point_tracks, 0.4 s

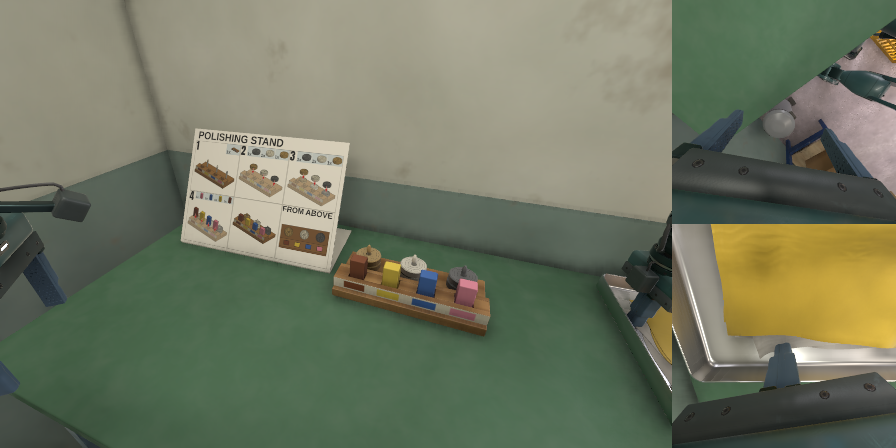R 565 179 579, 1 86 52, -11 51 -85, 0. L -330 118 331, 0 86 52, 33 49 -81, 109. Base. Head -6 31. Camera 472, 0 -85 -52
0: (670.3, 268.0, 0.517)
1: (631.3, 313.7, 0.587)
2: (639.0, 321.9, 0.570)
10: (-41.5, 240.0, 0.269)
11: (-5.3, 387.1, 0.279)
12: (53.4, 292.2, 0.383)
base: (0.000, 0.000, 0.000)
head: (-0.101, 0.549)

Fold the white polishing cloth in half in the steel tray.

0: (668.3, 266.3, 0.525)
1: (629.9, 311.6, 0.595)
2: (637.5, 319.6, 0.578)
10: (-40.0, 239.6, 0.270)
11: (-4.2, 386.5, 0.279)
12: (54.2, 291.9, 0.383)
head: (-0.100, 0.551)
